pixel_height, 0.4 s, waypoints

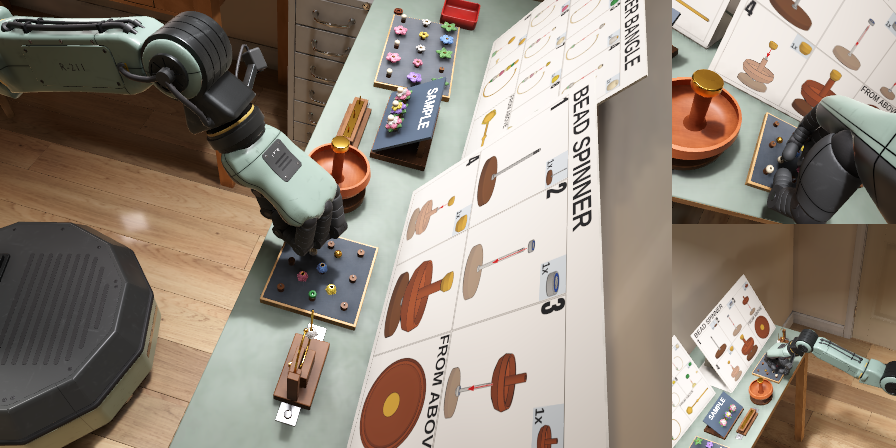R -6 557 403, 0 100 0, 88 1 -48, 4, tips 22 40 128, 24 72 131, 8 52 89, -14 48 80. Camera 598, 6 80 60, 100 -8 0

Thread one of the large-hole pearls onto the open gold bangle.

R300236017500500500501t500500500i500500500m500500500r500500499
